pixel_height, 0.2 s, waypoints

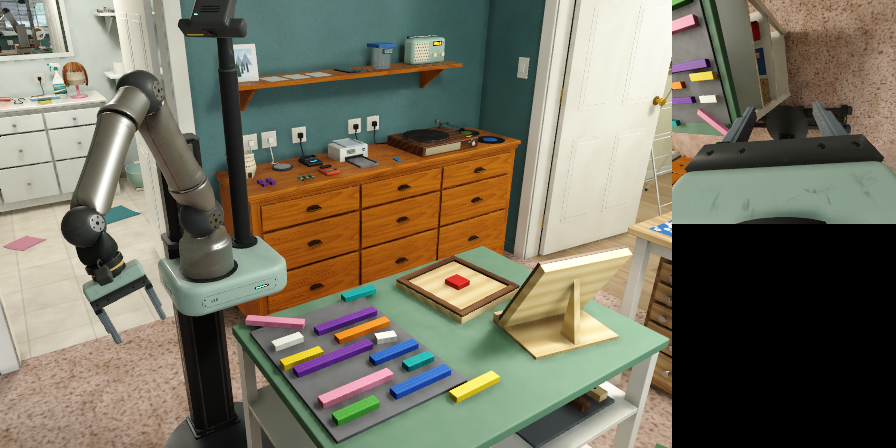R -402 607 914, 32 94 -5, -83 26 -49, 82. Base. Camera 783, -1 40 92, 100 2 0

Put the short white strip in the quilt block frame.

R165331164496484493500
